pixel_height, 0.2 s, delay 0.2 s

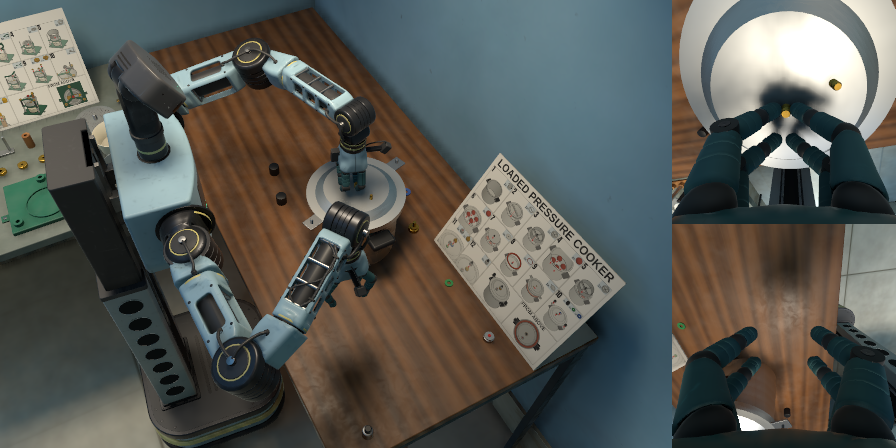R 17 1055 661, 0 100 0, -94 0 -35, 53, tips 19 -34 131, 19 35 131, -19 35 131, -19 -34 131. L 31 1069 974, -4 100 4, 18 5 -98, 8, tips 19 14 130, 19 -10 131, -19 -9 130, -19 10 130. Base. Camera 1282, 0 78 62, 100 0 0

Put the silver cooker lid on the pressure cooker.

R344289227i500500500m500500500r500500500 L349182213500500500514t500505501i500491500m500489501r500511501 B500500500
